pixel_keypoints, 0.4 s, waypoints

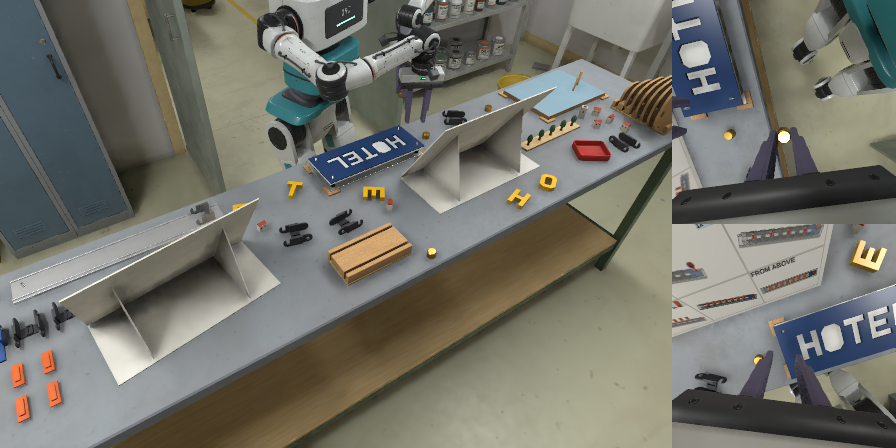R 256 -343 1490, 0 70 72, -100 5 -6, 40. L 232 -465 1619, 1 70 71, -47 -62 63, 24. Base. Camera 940, -1 -70 -71

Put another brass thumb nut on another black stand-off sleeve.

R595289535597334538582342528 L564250507557296504563302509 B500500500
